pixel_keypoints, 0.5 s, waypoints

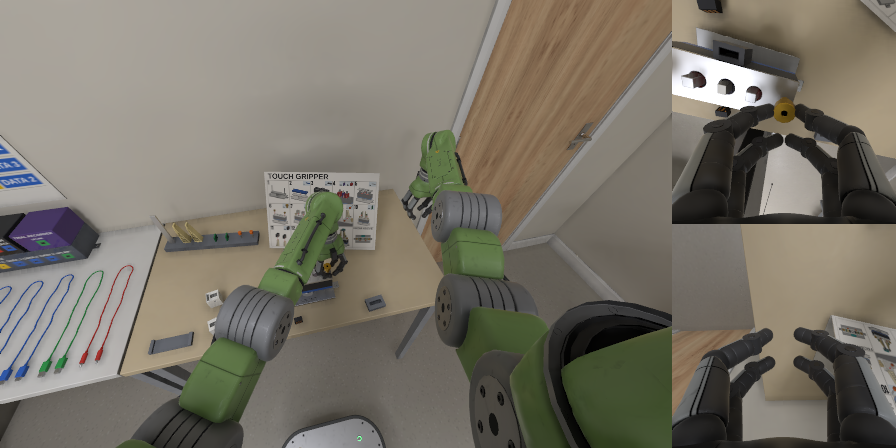R 280 -42 877, 1 67 74, -98 16 -14, 22, tips 18 -19 146, 18 19 147, -18 19 146, -18 -19 146. L -20 144 796, 4 73 68, 90 -33 30, 18, tips 19 17 146, 18 -17 146, -18 -8 143, -18 9 143. Base. Camera 820, 0 -67 -74

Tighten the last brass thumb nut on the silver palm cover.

R588440500584479499575482501i500501500m500500500r500500500 L488528499493567490486566508t499482493i500523490m500514493r500486494 B500500500
